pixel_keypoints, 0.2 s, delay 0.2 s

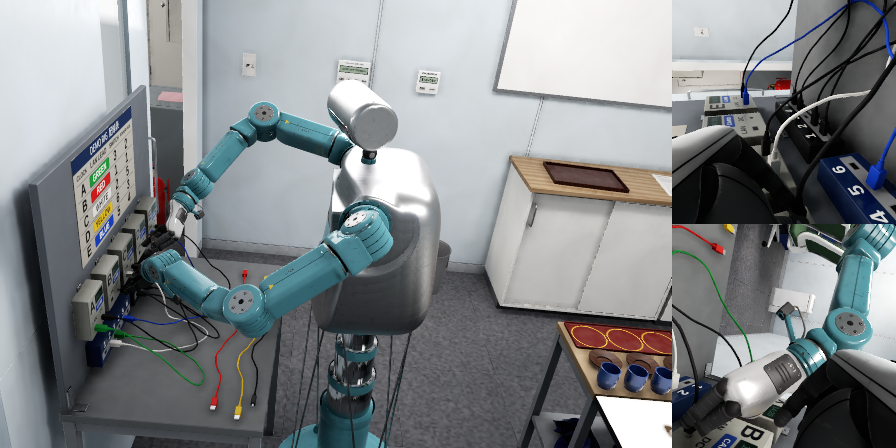R -499 61 1598, -81 58 -4, 38 47 -80, 13, tips 15 27 124, 15 67 126, 7 44 74. L -552 171 1613, -78 55 30, -1 47 -88, 1, tips 16 -35 124, 16 -56 125, 7 -45 63. Base. Camera 1138, 10 -88 -46

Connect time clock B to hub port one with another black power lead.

R349494500311527502313538498t500500500i500501499m500500500 L322559499291596501292592497t503469485i506530484m499500500
